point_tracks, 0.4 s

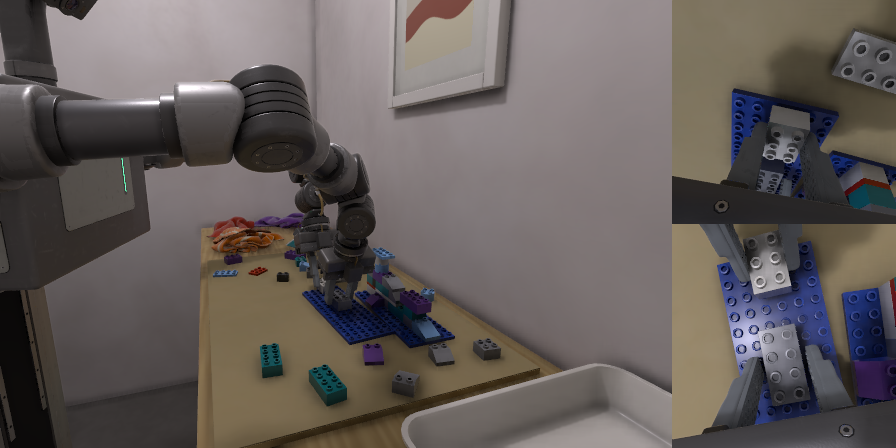R 7 158 802, -15 84 52, 91 -9 41, 40. L -27 137 885, 16 98 -15, 91 -9 41, 30. Base. Camera 361, -1 -98 -20
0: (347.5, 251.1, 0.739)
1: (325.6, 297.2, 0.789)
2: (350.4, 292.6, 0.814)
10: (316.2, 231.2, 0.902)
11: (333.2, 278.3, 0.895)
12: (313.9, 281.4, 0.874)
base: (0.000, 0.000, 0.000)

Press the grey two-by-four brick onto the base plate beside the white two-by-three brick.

0: (347.3, 250.9, 0.739)
1: (333.9, 295.5, 0.797)
2: (342.1, 294.0, 0.806)
10: (316.0, 231.5, 0.902)
11: (327.3, 279.5, 0.889)
12: (319.6, 280.7, 0.881)
